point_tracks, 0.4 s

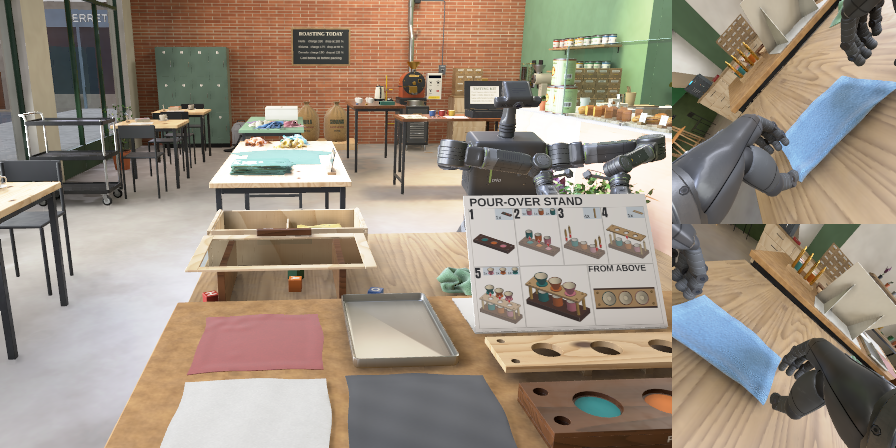R 734 5 1955, 1 99 14, 11 14 -99, 36, tips 15 22 124, 21 72 125, 4 72 125, -13 73 122, -28 75 110. L 943 9 1961, 0 99 13, 22 -13 97, 40, tips 15 -20 124, 21 -75 125, 4 -74 125, -12 -75 121, -28 -77 109. Base. Camera 1391, 0 -97 -26
0: (555.5, 188.8, 1.939)
1: (550.0, 223.4, 1.983)
2: (557.9, 225.7, 1.928)
3: (0.015, 0.022, 0.124)
4: (0.021, 0.072, 0.125)
5: (0.004, 0.072, 0.125)
6: (-0.013, 0.073, 0.122)
7: (-0.028, 0.075, 0.110)
10: (617.9, 190.0, 1.945)
11: (613.3, 224.5, 1.990)
12: (617.7, 226.8, 1.932)
13: (0.015, -0.020, 0.124)
14: (0.021, -0.075, 0.125)
15: (0.004, -0.074, 0.125)
16: (-0.012, -0.075, 0.121)
17: (-0.028, -0.077, 0.109)
base: (0.000, 0.000, 0.000)

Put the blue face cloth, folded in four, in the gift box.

0: (550.8, 182.9, 1.919)
1: (544.4, 216.9, 1.972)
2: (552.1, 220.3, 1.917)
3: (0.015, 0.021, 0.124)
10: (617.4, 185.5, 1.919)
11: (613.8, 219.9, 1.969)
12: (613.1, 222.8, 1.917)
14: (0.021, -0.074, 0.125)
17: (-0.028, -0.076, 0.109)
